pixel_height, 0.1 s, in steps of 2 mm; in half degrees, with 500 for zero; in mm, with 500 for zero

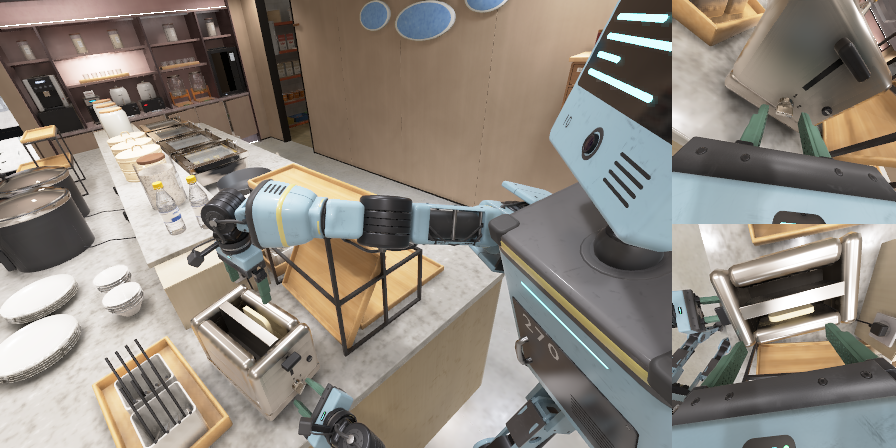R -261 489 562, -4 100 5, -76 -7 65, 110. L -160 724 436, -62 29 73, 55 -50 67, 42. Camera 1639, -6 52 85, 99 12 0

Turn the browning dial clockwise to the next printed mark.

R249285575500500500500 L302390456500500500500
